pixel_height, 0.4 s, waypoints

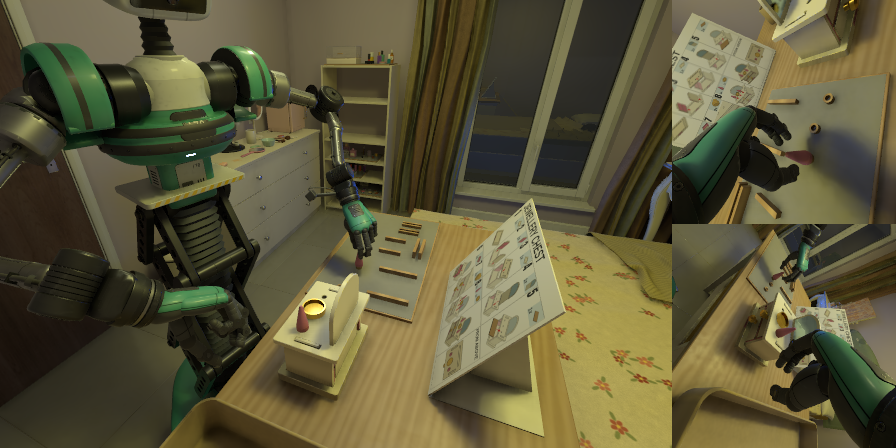R -171 393 349, 38 91 -15, 53 -9 84, 24, tips 15 27 125, 23 66 125, 6 66 125, -10 41 66, -21 39 59. L 63 499 796, 15 99 5, -38 1 93, 36, tips 15 -22 124, 24 -73 126, 6 -72 125, -10 -40 66, -22 -39 60. Base. Camera 575, 0 46 89, 100 1 0

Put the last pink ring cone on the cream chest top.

R225347182500500500501t500500500m500500500r500500500l500500500 L358256050500500500501t500500501r500500499l500500500
